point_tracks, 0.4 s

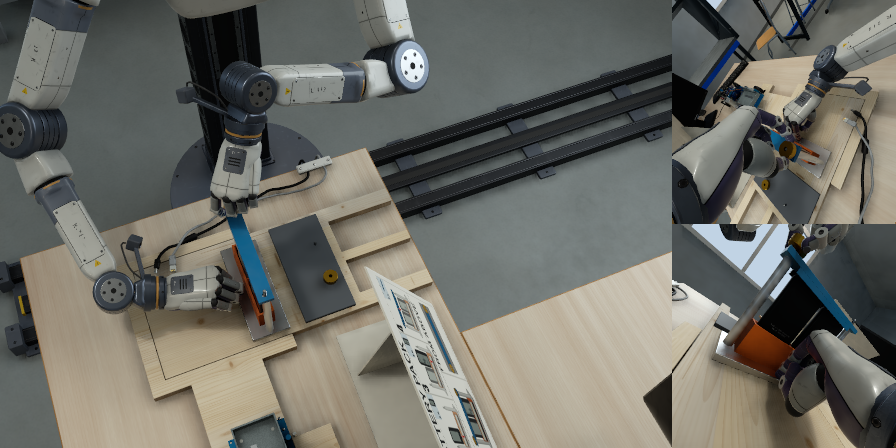R -182 127 1419, 64 31 70, 76 -40 -51, 0, tips 21 44 80, 17 48 124, 6 44 74, -10 40 66, -23 39 60. L -180 -34 1328, -2 49 87, 23 -85 48, 2, tips 4 -36 124, 27 -62 125, 7 -44 70, -10 -42 62, -21 -41 56. Camera 1340, 2 -49 -87
0: (186.2, 274.2, 1.335)
1: (232.8, 293.4, 1.425)
2: (240.3, 289.6, 1.414)
3: (0.021, 0.044, 0.080)
4: (0.017, 0.048, 0.124)
5: (0.006, 0.044, 0.074)
6: (-0.010, 0.040, 0.066)
7: (-0.023, 0.039, 0.060)
10: (223.5, 164.7, 1.224)
11: (232.8, 198.0, 1.334)
12: (229.0, 208.7, 1.323)
13: (0.004, -0.036, 0.124)
14: (0.027, -0.062, 0.125)
15: (0.007, -0.044, 0.070)
16: (-0.010, -0.042, 0.062)
17: (-0.021, -0.041, 0.056)

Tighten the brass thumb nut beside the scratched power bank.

0: (187.1, 276.8, 1.345)
1: (232.4, 296.0, 1.435)
2: (240.0, 292.3, 1.425)
3: (0.021, 0.045, 0.080)
4: (0.020, 0.033, 0.117)
5: (0.006, 0.044, 0.075)
6: (-0.010, 0.040, 0.067)
10: (223.8, 166.5, 1.224)
11: (233.2, 198.9, 1.334)
12: (229.0, 211.0, 1.322)
13: (-0.001, -0.033, 0.124)
14: (0.032, -0.064, 0.125)
